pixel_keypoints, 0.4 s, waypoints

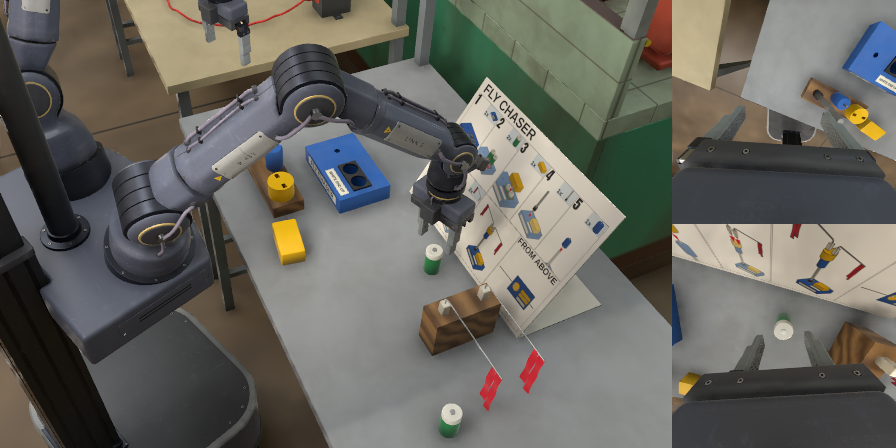R 192 26 1360, -1 68 73, 70 53 -49, 58. L -232 -378 1531, -1 68 73, 69 53 -49, 110. Base. Camera 1109, 1 -68 -73

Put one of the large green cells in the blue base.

R604476523582523521612556522 L385159500410254500373217500 B500500500
